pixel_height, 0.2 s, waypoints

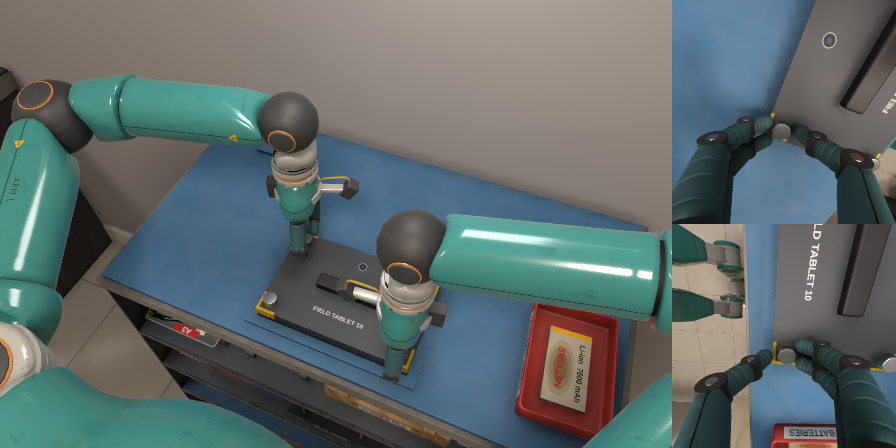R 61 648 289, 0 100 -1, 29 1 96, 24, tips 0 -21 146, 12 20 147, -12 20 147. L -71 649 477, 0 100 1, -9 1 -100, 23, tips 0 20 145, 12 -20 147, -12 -20 147. Base. Camera 700, -3 79 61, 100 4 0

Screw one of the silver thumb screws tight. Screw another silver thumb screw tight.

R400349052500443501501t500500500i500500500m500501500 L305236052500443499501t500500500i500500500m500500500 B500500500
